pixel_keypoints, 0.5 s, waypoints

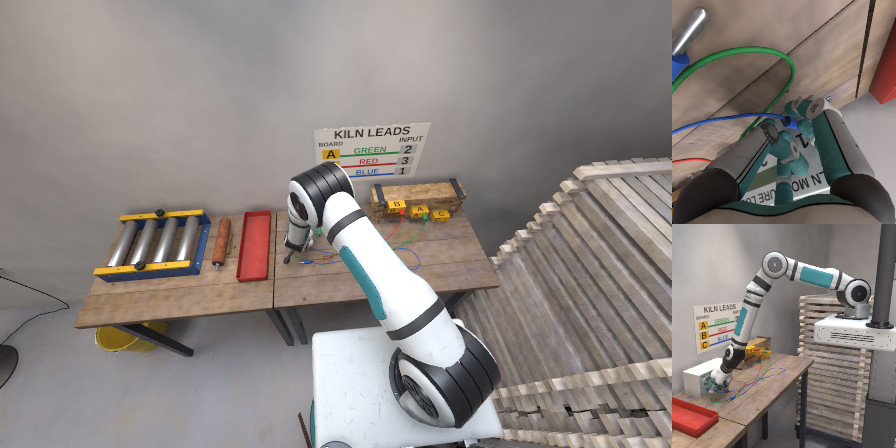R -143 58 1122, -6 2 100, -8 -100 2, 37, tips 0 28 100, 17 -8 147, 15 21 147, -15 21 147, -19 -6 147. Base. Camera 974, 0 -59 -81

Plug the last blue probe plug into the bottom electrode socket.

R463521486466528488465512488t500499499i501501500m500500500r500500500l502500499 B500500500
